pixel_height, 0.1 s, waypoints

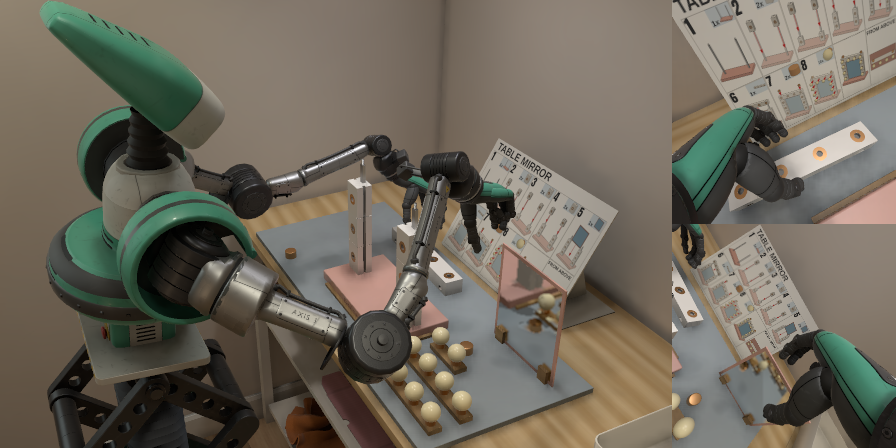R 264 727 1242, 23 97 -2, 62 -13 77, 65, tips 15 7 125, 24 86 125, 6 86 125, -10 40 66, -21 39 60. L 188 911 1606, 4 93 -38, -94 -10 -33, 60, tips 15 -10 124, 21 -85 126, 4 -84 125, -12 -85 121, -27 -84 111. Base. Camera 1026, -1 49 87, 100 2 0

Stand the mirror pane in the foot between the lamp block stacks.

R528243281505544522501t500500500i500501500m500500500r500500499l500500500 L425233091500499500501t500501500i500500500m500500500r500500500l499496499 B500500500
